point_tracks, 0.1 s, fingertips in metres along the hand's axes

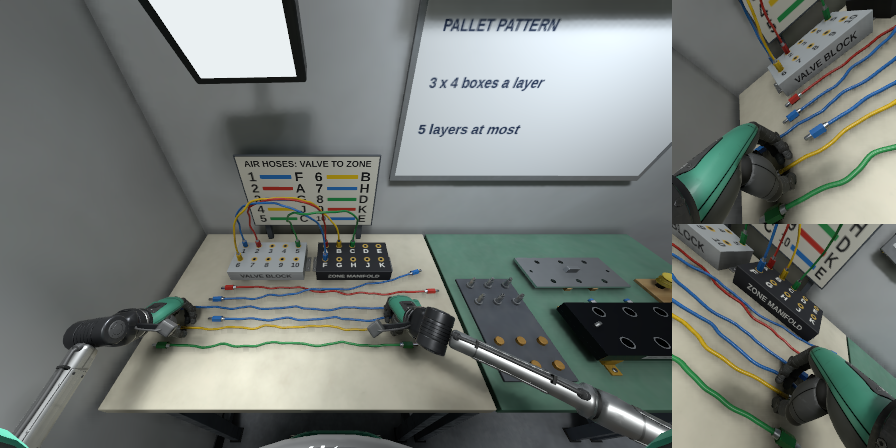R 151 272 605, -3 77 64, -5 -64 76, 18, tips 15 30 124, 24 63 125, 6 62 125, -10 40 66, -22 39 60. L -402 275 601, 3 77 64, 0 64 -77, 18, tips 15 -30 124, 23 -63 125, 7 -63 125, -10 -40 66, -21 -39 59. Base. Head 0 40. Camera 616, 0 -76 -65
0: (400.8, 299.5, 0.528)
1: (392.8, 330.8, 0.591)
2: (389.5, 317.1, 0.619)
3 thumb: (0.015, 0.030, 0.124)
4 index: (0.024, 0.063, 0.125)
5 middle: (0.006, 0.062, 0.125)
6 ring: (-0.010, 0.040, 0.066)
7 little: (-0.022, 0.039, 0.060)
10: (161.8, 300.9, 0.524)
11: (181.5, 332.6, 0.586)
12: (188.8, 318.4, 0.616)
13 thumb: (0.015, -0.030, 0.124)
14 index: (0.023, -0.063, 0.125)
15 middle: (0.007, -0.063, 0.125)
16 ring: (-0.010, -0.040, 0.066)
17 little: (-0.021, -0.039, 0.059)
base: (0.000, 0.000, 0.000)
head: (0.001, 0.699)

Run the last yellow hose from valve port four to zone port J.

0: (400.5, 300.8, 0.530)
1: (392.6, 332.0, 0.592)
2: (389.3, 318.2, 0.622)
4 index: (0.024, 0.064, 0.125)
10: (162.5, 301.6, 0.526)
11: (182.1, 333.2, 0.588)
12: (189.3, 319.0, 0.618)
14 index: (0.023, -0.064, 0.125)
